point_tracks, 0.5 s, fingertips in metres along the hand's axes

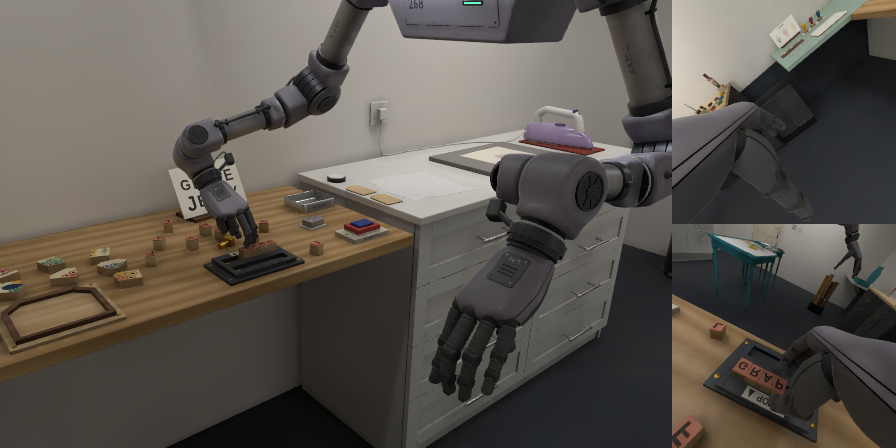R -209 29 1301, 18 86 48, 64 27 -72, 34, tips 15 22 124, 23 71 125, 5 71 125, -12 41 57, -27 39 52. L 165 158 666, -1 94 35, 79 -20 58, 96, tips 15 12 123, 26 -105 124, 5 -106 125, -16 -106 122, -40 -102 103. Base. Camera 544, 1 -94 -35
0: (228.6, 189.0, 1.243)
1: (236.7, 232.5, 1.320)
2: (249.1, 239.2, 1.282)
3 thumb: (0.015, 0.022, 0.124)
4 index: (0.023, 0.071, 0.125)
5 middle: (0.005, 0.071, 0.125)
6 ring: (-0.012, 0.041, 0.057)
7 little: (-0.027, 0.039, 0.052)
10: (487.4, 264.8, 0.624)
11: (507.4, 342.8, 0.699)
12: (442.8, 377.0, 0.632)
13 thumb: (0.015, 0.012, 0.123)
14 index: (0.026, -0.105, 0.124)
15 middle: (0.005, -0.106, 0.125)
16 ring: (-0.016, -0.106, 0.122)
17 little: (-0.040, -0.102, 0.103)
base: (0.000, 0.000, 0.000)

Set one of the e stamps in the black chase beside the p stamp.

0: (217.8, 172.8, 1.346)
1: (220.6, 218.4, 1.407)
2: (231.8, 223.0, 1.366)
3 thumb: (0.015, 0.021, 0.124)
4 index: (0.023, 0.072, 0.125)
5 middle: (0.005, 0.072, 0.125)
6 ring: (-0.012, 0.040, 0.065)
7 little: (-0.027, 0.038, 0.059)
10: (487.0, 264.7, 0.624)
11: (507.0, 342.7, 0.700)
12: (442.4, 376.9, 0.632)
